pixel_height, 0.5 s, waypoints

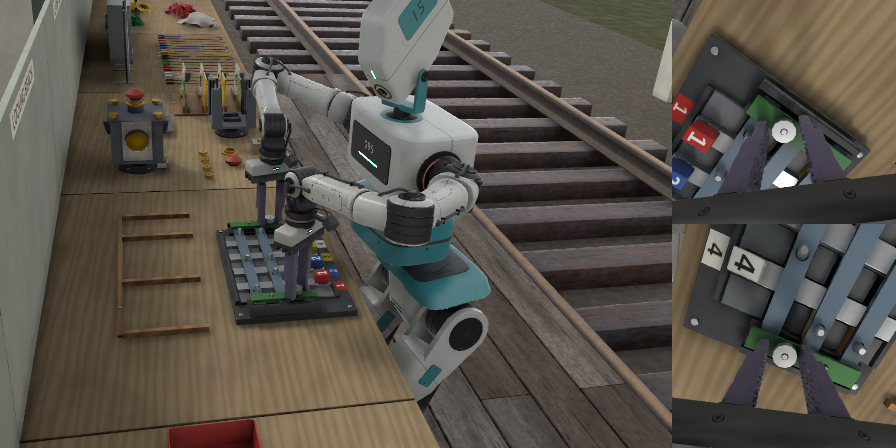R -111 893 1811, 0 100 0, -87 0 -49, 38. L -25 891 1463, 0 100 0, -52 0 -85, 38. Base. Camera 953, 3 44 90, 100 -7 0

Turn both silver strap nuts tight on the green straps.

R269218060500371500500 L295287062500373500500 B500500500
